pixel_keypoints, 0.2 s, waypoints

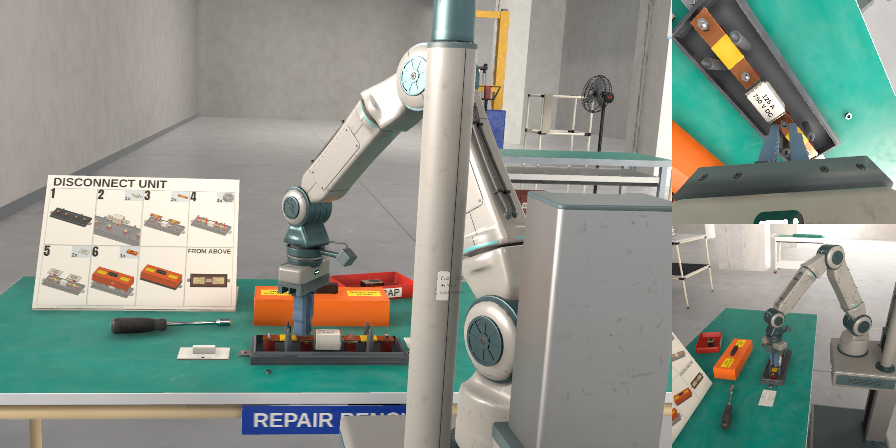R -60 187 1364, -4 98 18, -44 14 -89, 13. Base. Camera 1339, 4 -98 -18

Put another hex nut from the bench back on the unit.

R468557497466649496466657497 B500500500
